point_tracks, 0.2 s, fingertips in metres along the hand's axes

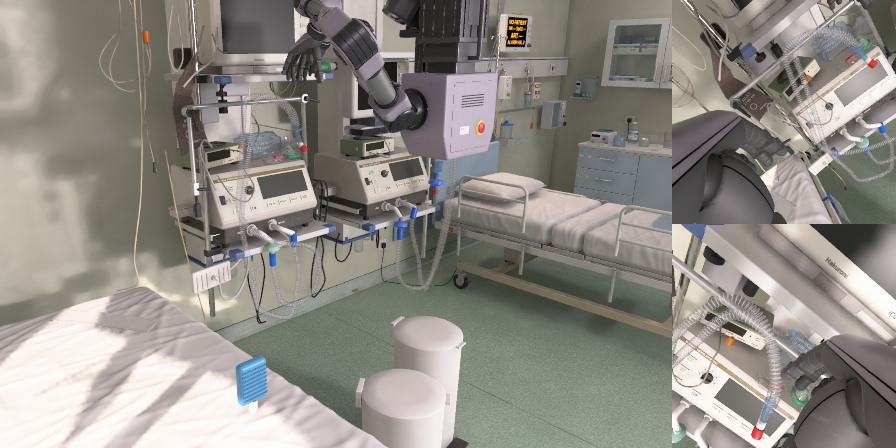R -106 -562 2127, 0 95 30, -69 -22 69, 96, tips 15 -12 123, 26 105 124, 5 106 125, -16 106 122, -40 102 103. L -87 -459 1717, 0 95 30, 69 21 -69, 96, tips 15 12 123, 26 -105 124, 5 -106 125, -16 -106 122, -40 -102 103. Base. Camera 972, 0 -95 -30
0: (307.2, 46.3, 2.090)
1: (317.7, 79.2, 2.087)
2: (298.1, 78.2, 2.167)
3 thumb: (0.015, -0.012, 0.123)
4 index: (0.026, 0.105, 0.124)
5 middle: (0.005, 0.106, 0.125)
6 ring: (-0.016, 0.106, 0.122)
7 little: (-0.040, 0.102, 0.103)
10: (306.6, 36.5, 1.681)
11: (319.7, 77.4, 1.677)
12: (295.5, 76.3, 1.757)
13 thumb: (0.015, 0.012, 0.123)
14 index: (0.026, -0.105, 0.124)
15 middle: (0.005, -0.106, 0.125)
16 ring: (-0.016, -0.106, 0.122)
17 little: (-0.040, -0.102, 0.103)
base: (0.000, 0.000, 0.000)

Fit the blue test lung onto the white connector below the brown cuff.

0: (307.2, 46.3, 2.090)
1: (317.7, 79.2, 2.086)
2: (298.1, 78.2, 2.167)
10: (306.6, 36.5, 1.681)
11: (319.7, 77.4, 1.676)
12: (295.4, 76.3, 1.756)
base: (-0.008, 0.061, -0.005)
